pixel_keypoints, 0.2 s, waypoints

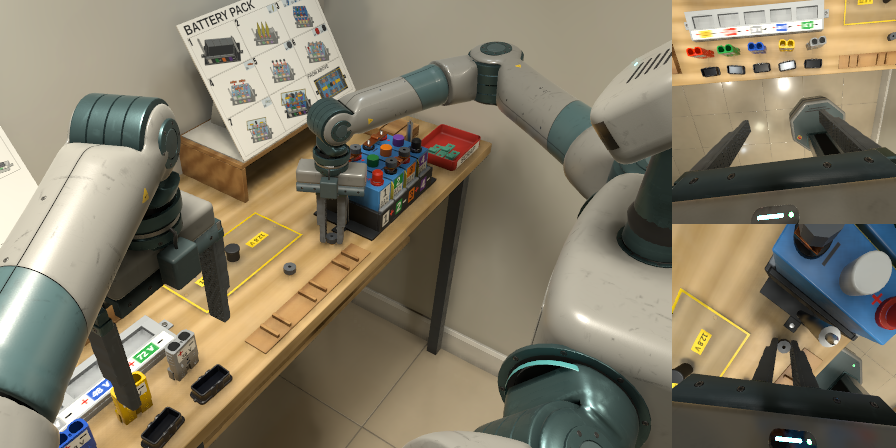R -8 23 1239, 0 79 61, 99 8 -11, 23. L -171 135 654, 0 79 62, 53 -53 67, 128. Base. Camera 803, 0 -79 -62

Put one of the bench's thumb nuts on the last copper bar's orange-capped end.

R495438495490510495499512497 L321563499385623500289760499 B500500500
